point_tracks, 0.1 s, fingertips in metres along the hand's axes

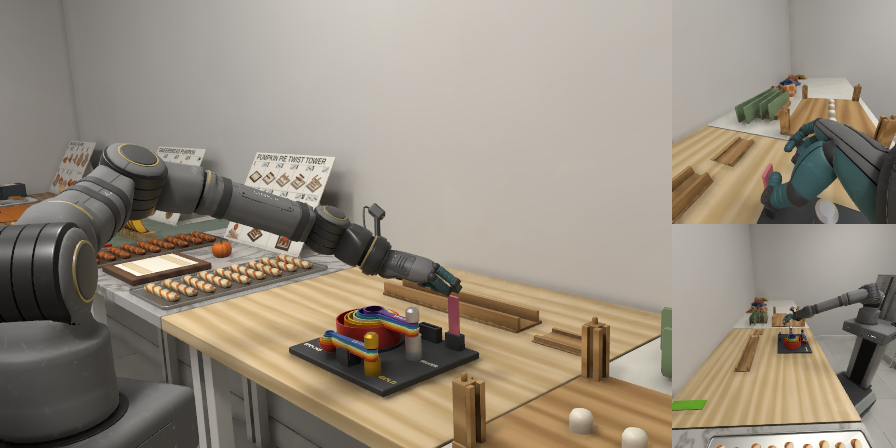R 177 106 1114, 65 52 55, 60 8 -80, 20, tips 14 17 90, 14 62 92, 5 37 62. Base. Camera 444, -6 -98 -19
0: (399.9, 251.3, 1.048)
1: (435.8, 286.7, 1.130)
2: (453.8, 290.5, 1.098)
3 thumb: (0.014, 0.017, 0.090)
4 index: (0.014, 0.062, 0.092)
5 middle: (0.005, 0.037, 0.062)
base: (0.000, 0.000, 0.000)

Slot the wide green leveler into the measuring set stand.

0: (399.8, 251.3, 1.048)
1: (435.8, 286.7, 1.129)
2: (453.7, 290.5, 1.097)
base: (0.001, 0.000, 0.001)
